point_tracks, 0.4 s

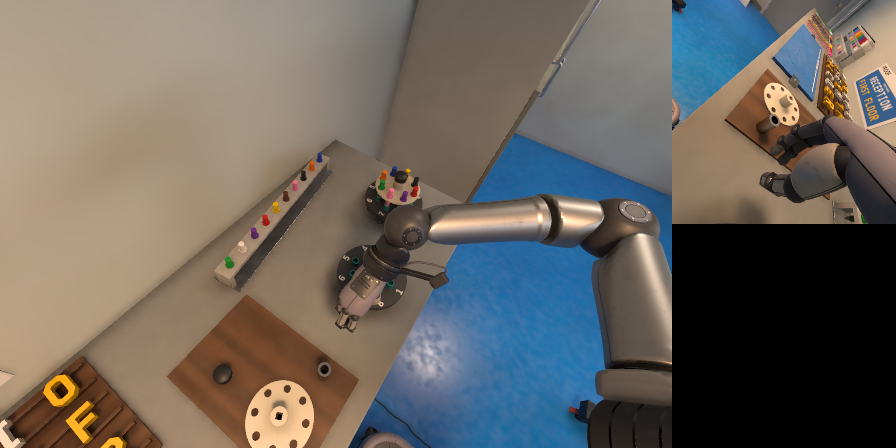R 37 171 552, -7 61 79, -71 53 -47, 18, tips 12 24 105, 20 55 105, 5 55 106, -8 34 55. Base. Camera 630, 8 -61 -79
0: (365.1, 287.5, 0.457)
1: (362.2, 309.4, 0.561)
2: (348.0, 323.3, 0.544)
3: (0.012, 0.024, 0.105)
4: (0.020, 0.055, 0.105)
5: (0.005, 0.055, 0.106)
6: (-0.008, 0.034, 0.055)
base: (0.000, 0.000, 0.000)

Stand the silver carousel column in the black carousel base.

0: (332.6, 336.3, 0.417)
1: (337.4, 353.1, 0.518)
2: (317.1, 363.6, 0.506)
3: (0.012, 0.025, 0.105)
6: (-0.008, 0.033, 0.055)
